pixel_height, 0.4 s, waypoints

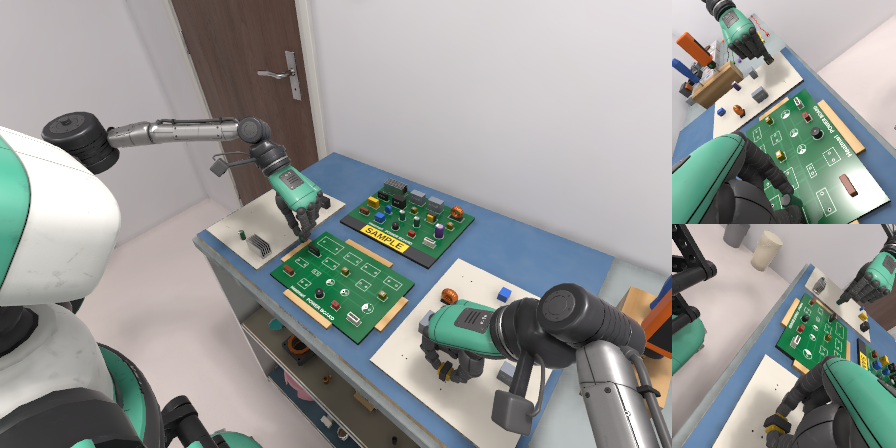R 109 476 229, 0 100 0, -72 0 69, 4, tips 15 34 125, 16 62 125, 7 45 63, -10 42 56, -22 42 51. L -119 459 522, -1 100 -3, -74 1 68, 2, tips 14 -35 124, 16 -59 125, 7 -45 63, -10 -42 56, -22 -42 51. Base. Camera 551, -6 64 76, 100 10 0

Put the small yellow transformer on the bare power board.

R446368076501501499496t502513496i502487496m500500500r500500500l500500500 L312244087499431498498t502487496i501512496m500500500r500500500l501501501 B500500500
